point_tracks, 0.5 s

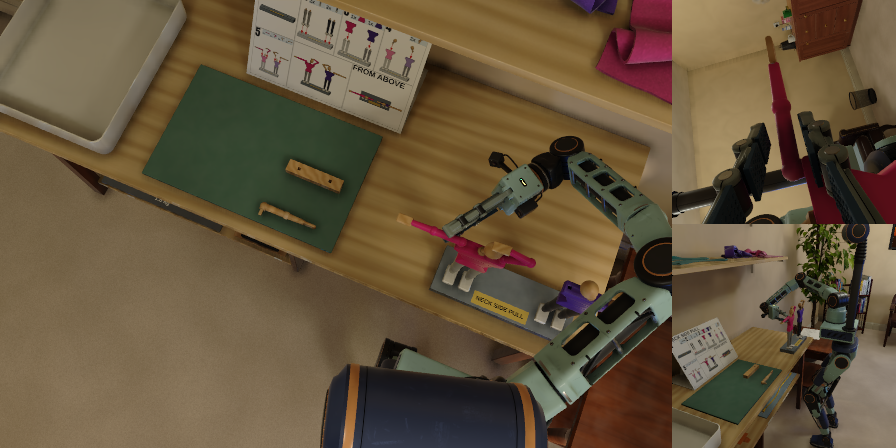R 227 11 1253, -85 51 -14, 0 27 96, 31. Base. Camera 1481, 0 -27 -96
0: (502.3, 197.5, 1.270)
1: (454.2, 225.4, 1.229)
2: (449.8, 232.1, 1.278)
base: (0.000, 0.000, 0.000)

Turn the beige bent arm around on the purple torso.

0: (523.0, 189.6, 1.264)
1: (473.9, 216.3, 1.226)
2: (468.7, 222.5, 1.276)
